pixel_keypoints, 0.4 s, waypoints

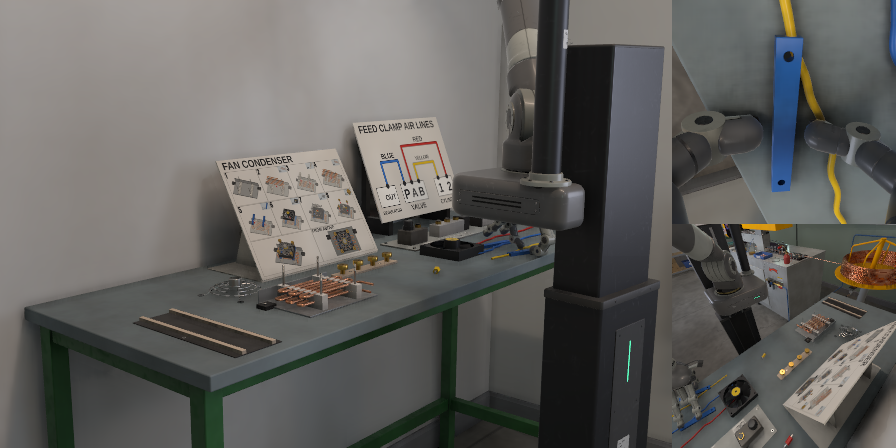R 500 69 2115, -7 95 30, -51 -29 81, 27, tips 0 -26 158, 30 125 157, 0 24 160, -30 125 157. Base. Camera 466, 0 -98 -18

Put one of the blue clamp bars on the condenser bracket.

R695472500693541501683534498t500504500i500499500m500495500r500500500 B500500500
